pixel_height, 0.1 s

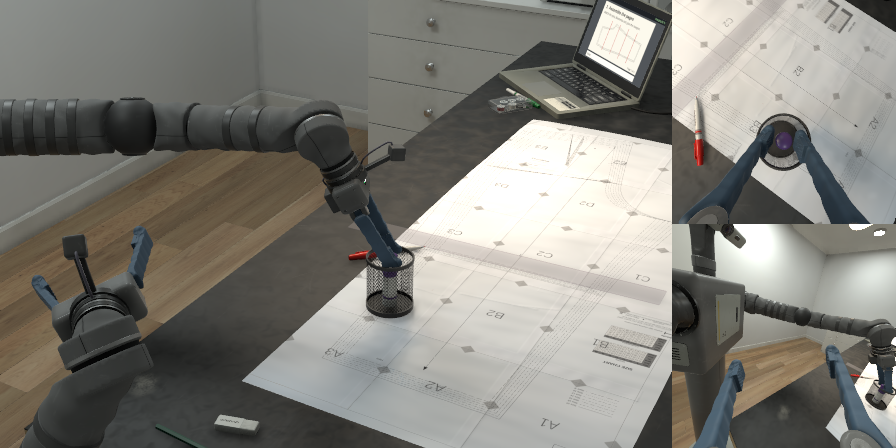R -315 629 1120, -27 9 96, 90 -34 28, 124. L 79 828 1494, 45 89 -3, -6 0 -100, 31. Camera 928, -1 46 89, 100 1 0

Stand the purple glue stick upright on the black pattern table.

L389254100
